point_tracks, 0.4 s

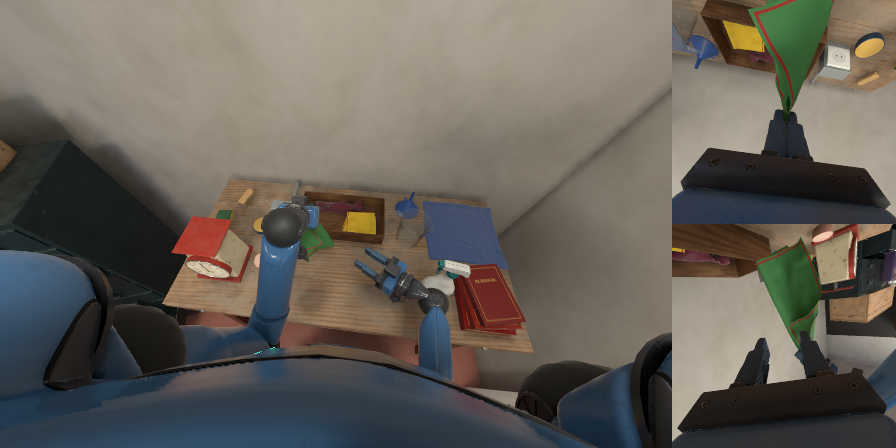R 85 105 690, -77 -46 44, -63 65 -43, 44. L -80 -44 644, 9 -23 97, -99 -10 7, 5. Base. Camera 879, 0 -56 -83
0: (397.5, 279.3, 0.637)
1: (368.5, 249.8, 0.703)
2: (356.5, 264.6, 0.676)
10: (296.2, 215.8, 0.527)
11: (302.8, 207.3, 0.645)
12: (311.5, 208.1, 0.643)
base: (0.000, 0.000, 0.000)

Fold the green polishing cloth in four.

0: (397.5, 279.2, 0.637)
1: (368.5, 249.7, 0.703)
2: (356.5, 264.5, 0.676)
10: (296.2, 215.8, 0.527)
11: (303.5, 207.4, 0.644)
12: (310.7, 208.0, 0.643)
